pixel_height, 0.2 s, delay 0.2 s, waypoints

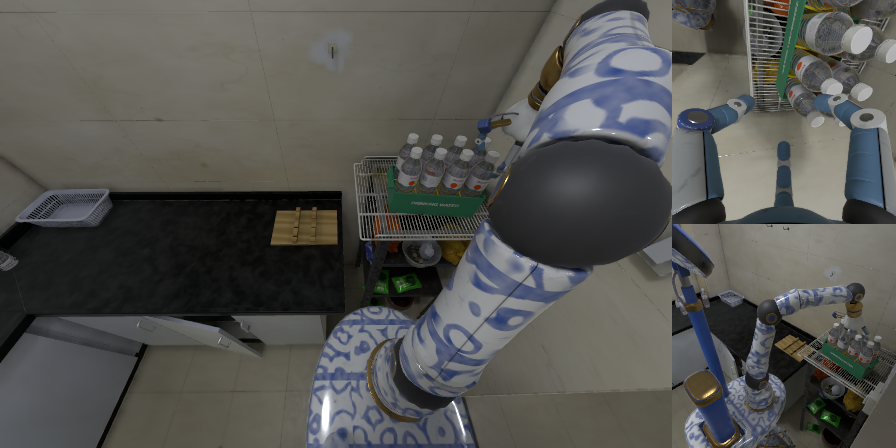R 386 319 453, 11 96 26, 39 -28 88, 75, tips 0 -45 147, 40 23 147, -39 22 146. Base. Head 0 52. Camera 850, 0 78 62, 100 0 0

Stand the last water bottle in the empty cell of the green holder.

done
